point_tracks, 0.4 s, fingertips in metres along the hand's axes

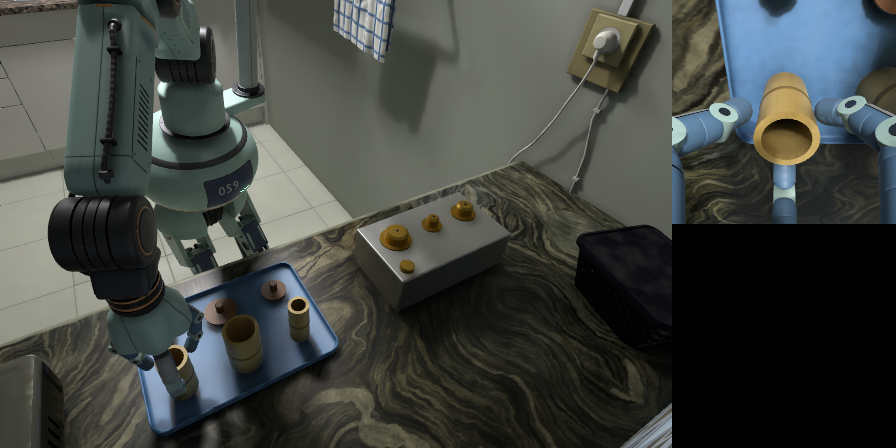R -230 194 562, -3 74 67, 100 3 1, 50, tips 0 -34 147, 28 17 147, -28 17 147. Camera 1453, 3 -75 -67
0: (145.4, 311.1, 0.481)
1: (145.0, 361.2, 0.561)
2: (195.5, 362.4, 0.562)
3 thumb: (0.000, -0.034, 0.147)
4 index: (0.028, 0.017, 0.147)
5 middle: (-0.028, 0.017, 0.147)

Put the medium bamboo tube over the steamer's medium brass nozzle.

0: (149.5, 317.5, 0.491)
1: (157.2, 366.3, 0.571)
2: (189.4, 367.1, 0.572)
3 thumb: (0.000, -0.027, 0.147)
4 index: (0.020, 0.012, 0.146)
5 middle: (-0.020, 0.012, 0.146)
